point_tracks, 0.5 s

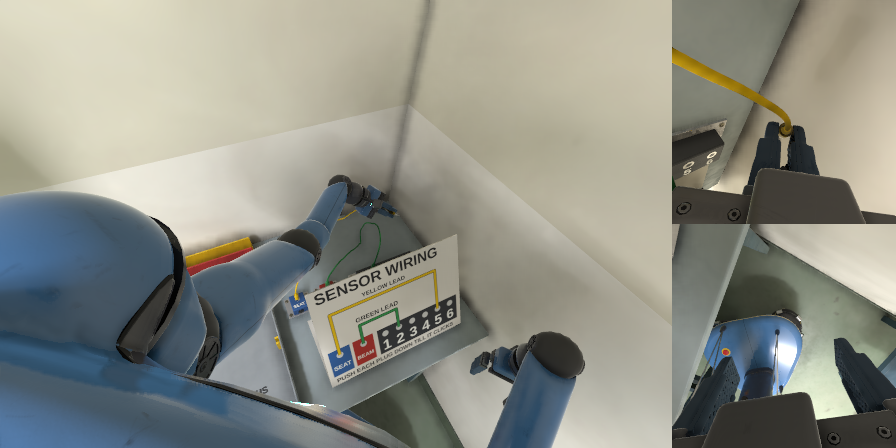R 384 370 658, 0 63 77, 88 37 -31, 94. L 191 -42 961, 80 32 51, 49 -84 -24, 12. Base. Head 29 51. Camera 839, 0 -63 -77
0: (522.9, 366.9, 0.565)
1: (471.7, 365.8, 0.675)
2: (522.3, 391.9, 0.640)
10: (364.0, 198.2, 0.900)
11: (392.3, 206.9, 0.957)
12: (387.4, 214.7, 0.965)
base: (0.000, 0.000, 0.000)
head: (0.502, 0.885)

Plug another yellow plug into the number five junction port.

0: (522.9, 367.0, 0.564)
1: (471.7, 365.8, 0.675)
2: (522.3, 391.9, 0.640)
10: (375.1, 196.6, 0.873)
11: (403.7, 212.7, 0.916)
12: (399.1, 215.2, 0.930)
